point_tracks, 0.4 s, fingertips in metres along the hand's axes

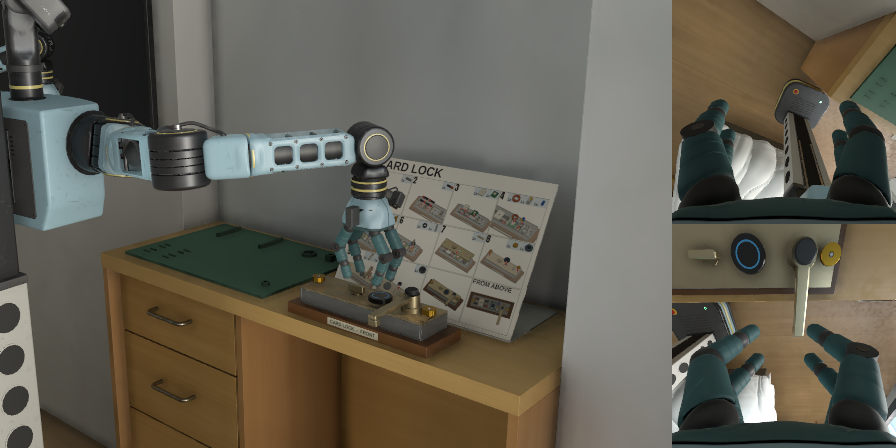R 55 81 1421, 1 96 27, 76 17 -63, 48, tips 19 -33 131, 19 31 131, -19 32 131, -19 -31 131. L -701 -205 2019, 0 96 28, 98 6 -20, 112, tips 19 66 131, 19 -66 131, -19 -66 131, -19 66 131. Base. Camera 613, 0 -96 -27
0: (367.9, 202.5, 1.388)
1: (352.1, 266.6, 1.442)
2: (383.4, 275.0, 1.400)
3 thumb: (0.019, -0.033, 0.131)
4 index: (0.019, 0.031, 0.131)
5 middle: (-0.019, 0.032, 0.131)
6 ring: (-0.019, -0.031, 0.131)
10: (40.2, 88.2, 1.986)
11: (69.7, 139.3, 2.005)
12: (20.3, 136.9, 2.032)
13 thumb: (0.019, 0.066, 0.131)
14 index: (0.019, -0.066, 0.131)
15 middle: (-0.019, -0.066, 0.131)
16 ring: (-0.019, 0.066, 0.131)
base: (0.000, 0.000, 0.000)

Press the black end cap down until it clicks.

0: (333.9, 166.8, 1.391)
1: (318.6, 232.0, 1.445)
2: (349.6, 239.8, 1.402)
4 index: (0.019, 0.033, 0.131)
5 middle: (-0.019, 0.033, 0.131)
6 ring: (-0.019, -0.033, 0.131)
10: (39.5, 88.2, 1.986)
11: (69.1, 139.3, 2.005)
12: (19.7, 137.0, 2.032)
